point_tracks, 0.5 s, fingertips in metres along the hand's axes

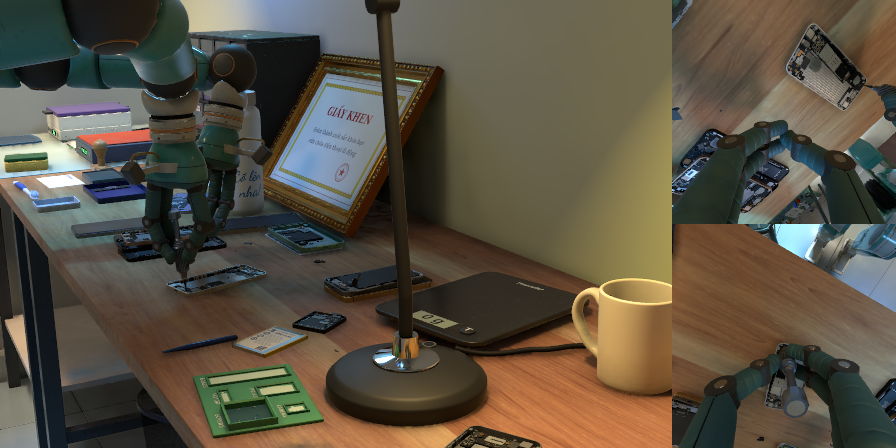R -201 35 1213, 3 97 25, -83 -12 55, 4, tips 0 -11 145, 12 10 146, -12 11 146. L -194 3 1367, -17 98 1, -34 -5 -94, 0, tips 0 4 144, 12 -4 146, -12 -5 146. Base. Camera 391, -2 -97 -25
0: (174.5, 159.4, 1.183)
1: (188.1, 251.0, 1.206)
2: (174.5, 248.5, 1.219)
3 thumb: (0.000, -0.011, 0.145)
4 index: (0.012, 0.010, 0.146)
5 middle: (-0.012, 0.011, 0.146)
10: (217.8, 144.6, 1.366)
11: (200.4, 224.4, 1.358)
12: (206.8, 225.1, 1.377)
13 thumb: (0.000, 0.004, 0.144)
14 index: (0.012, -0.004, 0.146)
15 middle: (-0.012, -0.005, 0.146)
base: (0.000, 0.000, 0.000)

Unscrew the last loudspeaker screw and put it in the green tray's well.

0: (174.4, 159.5, 1.182)
1: (186.7, 251.0, 1.206)
2: (175.5, 249.0, 1.217)
3 thumb: (0.000, 0.009, 0.135)
4 index: (0.012, -0.005, 0.139)
5 middle: (-0.012, -0.007, 0.137)
10: (217.9, 144.8, 1.366)
11: (200.5, 224.6, 1.358)
12: (206.9, 225.3, 1.377)
13 thumb: (0.000, 0.003, 0.144)
14 index: (0.012, -0.002, 0.146)
15 middle: (-0.012, -0.004, 0.145)
